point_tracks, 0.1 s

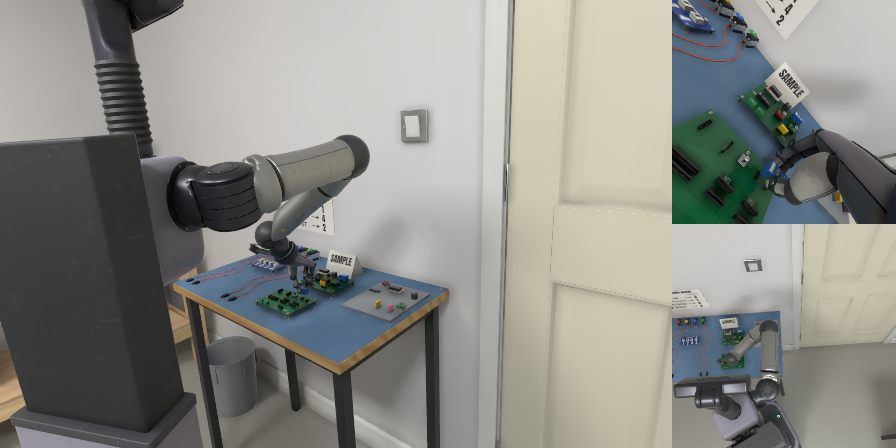R -89 174 1126, 7 97 25, 73 -22 64, 9, tips 13 27 104, 21 49 106, 6 50 105, -9 35 48. Base. Camera 495, -7 -97 -25
0: (298.4, 245.0, 1.096)
1: (298.1, 288.6, 1.116)
2: (306.5, 285.3, 1.135)
3: (0.013, 0.027, 0.104)
4: (0.021, 0.049, 0.106)
5: (0.006, 0.050, 0.105)
6: (-0.009, 0.035, 0.048)
base: (0.000, 0.000, 0.000)

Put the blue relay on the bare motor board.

0: (299.4, 247.4, 1.094)
1: (299.9, 290.4, 1.118)
2: (305.6, 288.0, 1.131)
3: (0.014, 0.035, 0.102)
4: (0.019, 0.045, 0.105)
5: (0.005, 0.047, 0.104)
